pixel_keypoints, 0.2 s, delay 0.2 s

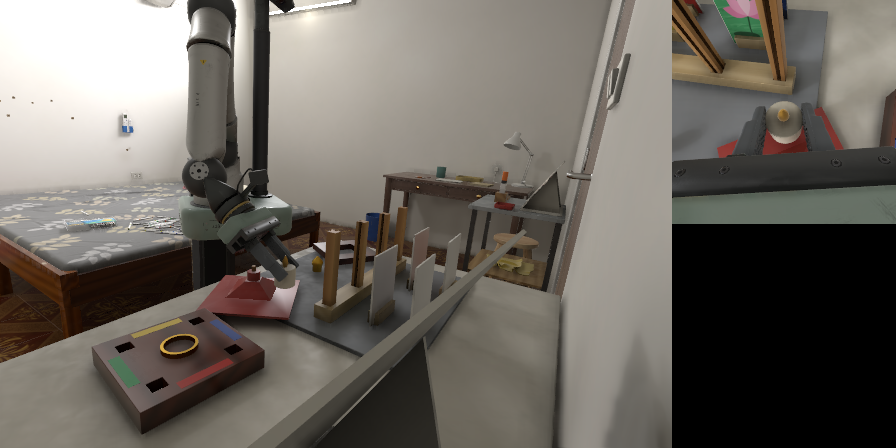R -90 80 626, 67 74 -6, -32 22 -92, 36. Base. Camera 320, 7 -97 -25

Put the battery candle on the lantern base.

R373495405420579355396591370 B500500500
